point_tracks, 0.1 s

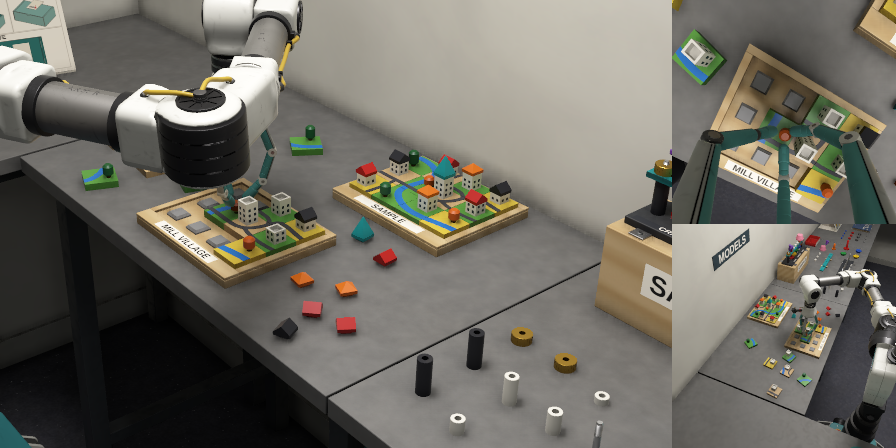R -156 -45 1690, -2 88 48, 62 38 -68, 20, tips 0 -17 199, 14 8 199, -14 8 199. Base. Camera 833, 1 -88 -48
0: (232.6, 122.8, 1.632)
1: (227.6, 189.3, 1.703)
2: (242.0, 198.7, 1.676)
3: (0.000, -0.017, 0.199)
4: (0.014, 0.008, 0.199)
5: (-0.014, 0.008, 0.199)
base: (0.000, 0.000, 0.000)

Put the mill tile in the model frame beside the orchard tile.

0: (223.0, 101.4, 1.655)
1: (217.0, 166.1, 1.731)
2: (233.7, 178.7, 1.693)
3: (0.000, -0.022, 0.199)
4: (0.019, 0.011, 0.199)
5: (-0.020, 0.012, 0.199)
